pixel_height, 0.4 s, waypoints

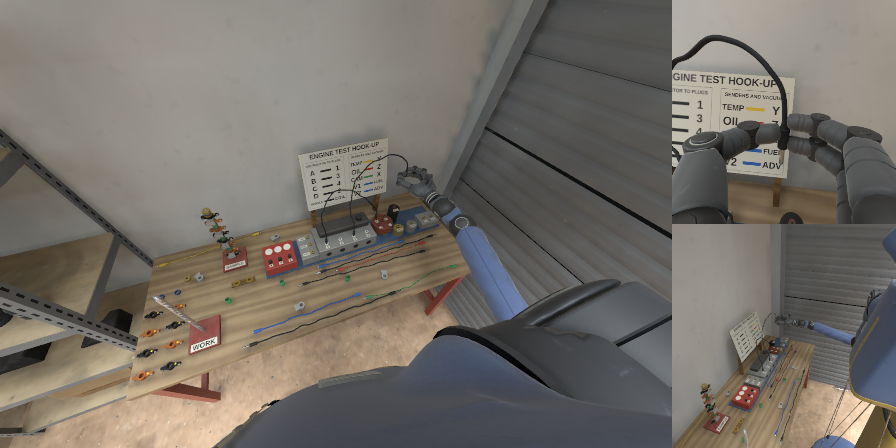R 314 617 856, -40 0 92, 92 0 40, 6, tips 0 -15 158, 15 12 160, -15 14 160. Base. Camera 1011, 0 75 66, 100 0 0

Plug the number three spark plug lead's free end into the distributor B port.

R394199244500491500494t500514491i500487493m500488494
